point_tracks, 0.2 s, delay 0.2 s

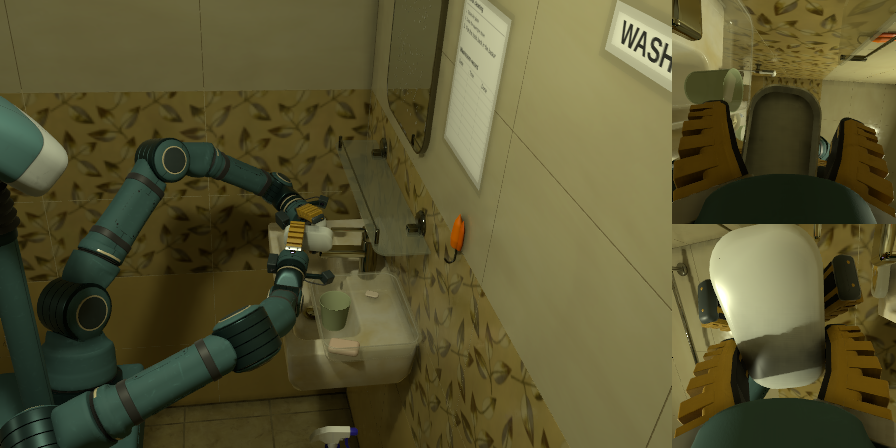R -90 34 1669, 11 -69 72, -3 72 69, 59. L -44 25 1681, 56 58 -59, 2 -72 -69, 72. Camera 1092, 5 -85 -53
0: (289.3, 275.0, 1.583)
1: (296.9, 225.6, 1.642)
2: (297.2, 249.0, 1.697)
10: (290.4, 204.8, 1.752)
11: (316.6, 219.4, 1.649)
12: (316.6, 246.8, 1.713)

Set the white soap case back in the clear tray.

0: (289.3, 274.9, 1.583)
1: (296.9, 229.4, 1.651)
2: (297.1, 245.3, 1.688)
10: (290.5, 204.7, 1.752)
11: (316.7, 224.7, 1.662)
12: (316.6, 241.7, 1.701)
